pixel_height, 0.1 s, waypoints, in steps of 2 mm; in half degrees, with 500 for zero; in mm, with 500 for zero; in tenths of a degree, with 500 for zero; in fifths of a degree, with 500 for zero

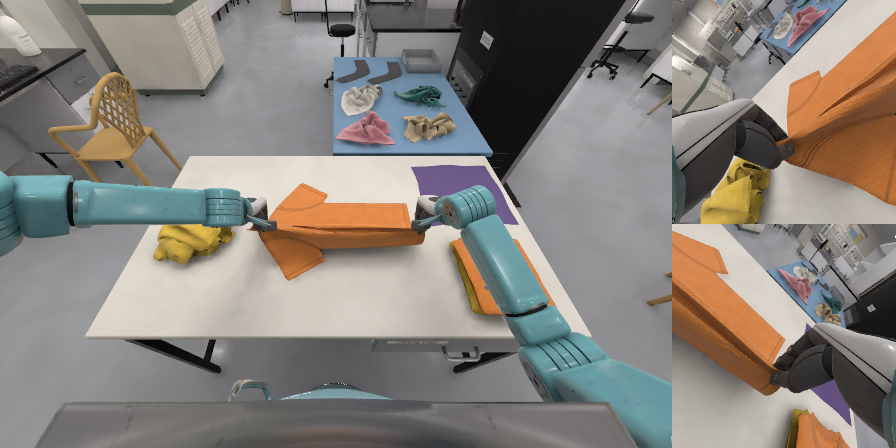R 228 539 411, 0 100 0, -1 0 100, 0, tips 15 36 125, 22 50 126, 6 51 126. L -196 538 409, 0 100 0, 1 0 -100, 0, tips 16 -45 121, 16 -59 125, 3 -55 124. Base. Head 0 52. Camera 1450, 0 79 62, 100 0 0

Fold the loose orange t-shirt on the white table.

R420223463500501500500t504537481i496476487m499488493 L262224463500501500500t504477488i504521491m502508495 B500500500 E500500
